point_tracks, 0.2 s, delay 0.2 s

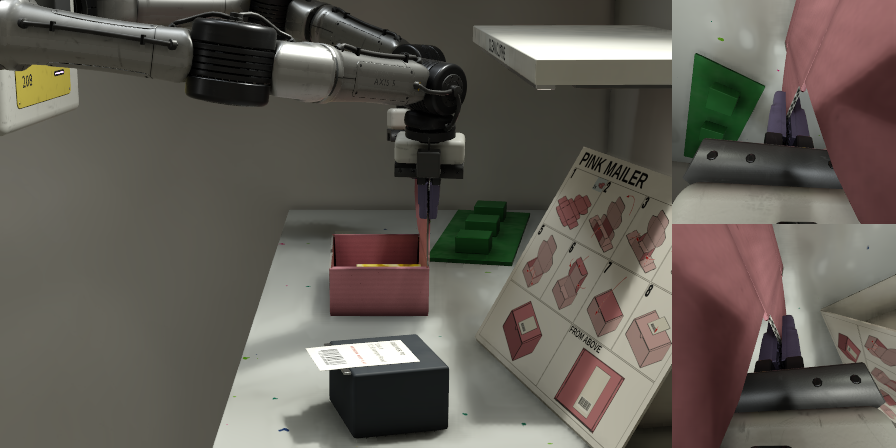R 131 -24 1585, 1 95 32, 99 3 -12, 2. L 135 -88 1867, 1 99 12, -100 2 -9, 2. Base. Camera 502, 0 -98 -22
0: (429.6, 123.4, 1.546)
1: (419.9, 205.8, 1.586)
2: (435.6, 206.3, 1.584)
10: (416.4, 97.6, 1.853)
11: (409.5, 170.1, 1.866)
12: (422.7, 170.0, 1.868)
base: (0.000, 0.000, 0.000)

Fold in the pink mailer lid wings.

0: (417.0, 122.7, 1.552)
1: (411.2, 204.6, 1.594)
2: (424.7, 205.9, 1.586)
10: (406.2, 98.0, 1.848)
11: (402.8, 170.9, 1.860)
12: (413.7, 170.1, 1.868)
